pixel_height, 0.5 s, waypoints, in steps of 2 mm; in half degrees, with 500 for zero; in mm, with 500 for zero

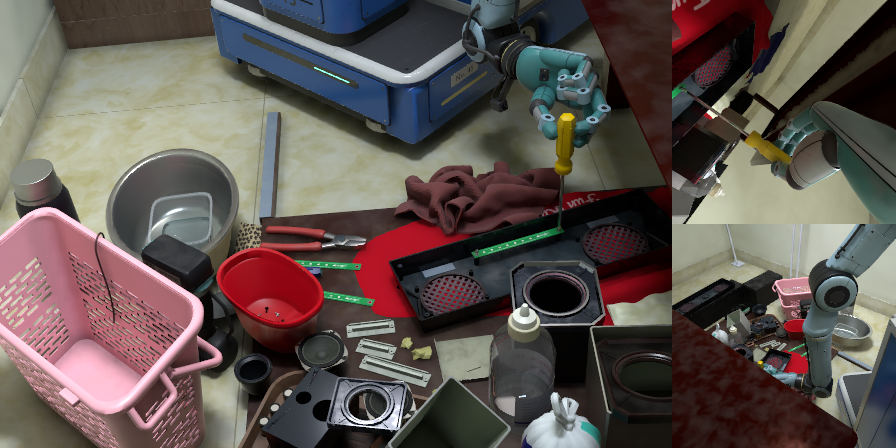R 252 775 1072, -20 -1 -98, 98 4 -20, 16, tips 18 39 148, 28 73 149, 7 73 149, -12 52 66, -26 49 61. Camera 1002, -6 65 76, 100 10 0

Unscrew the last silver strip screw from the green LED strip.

R567129114500522499485t505531488i497482493m500486494r500500500l501499501
